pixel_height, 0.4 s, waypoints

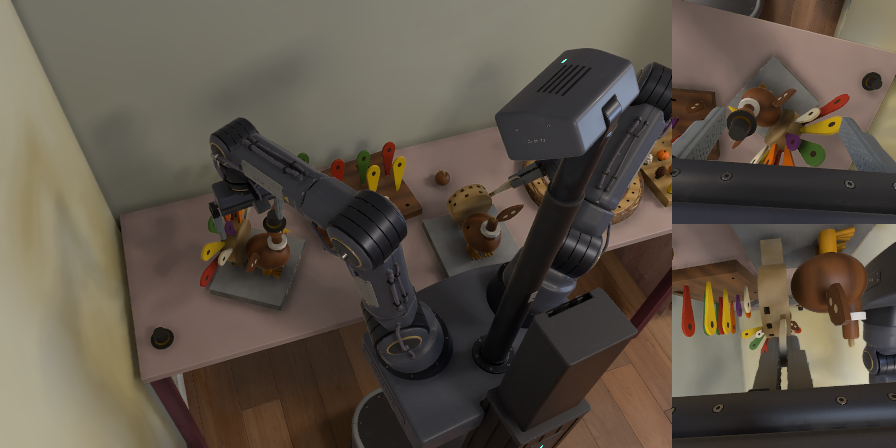R 436 1146 1009, -88 39 -26, 28 0 -96, 6. L -175 978 753, 0 100 0, -91 0 -42, 110. Base. Camera 1318, 0 79 61, 100 0 0

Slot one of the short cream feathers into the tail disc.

R512181171502501498494 L250221341500500500500 B500500500
